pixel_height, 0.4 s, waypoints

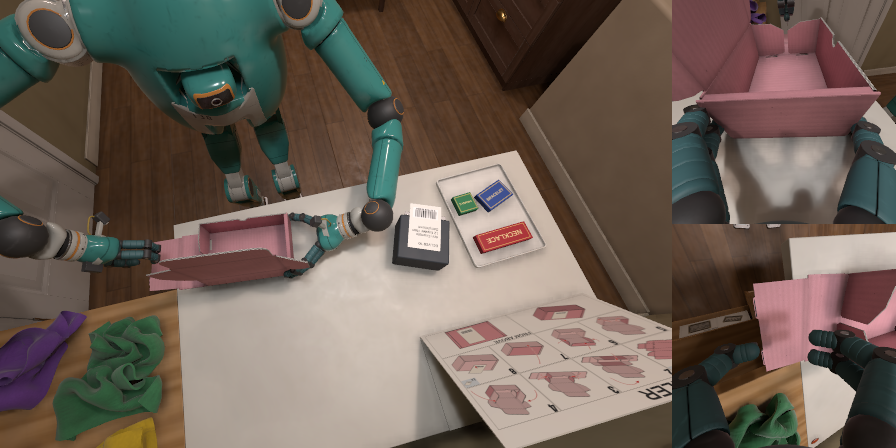R -452 705 177, 40 92 6, 91 -40 13, 48, tips 0 -33 130, 12 32 131, -12 32 131. L -116 720 218, -89 43 -17, -12 13 98, 126, tips 0 81 142, 12 -77 144, -12 -73 146. Base. Camera 751, 0 93 36, 100 0 0

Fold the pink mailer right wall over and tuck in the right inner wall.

R149259040500500500501t500500500i500500500m500500500 L288244031500500500498t500472508i500518506m500529506 B500500500
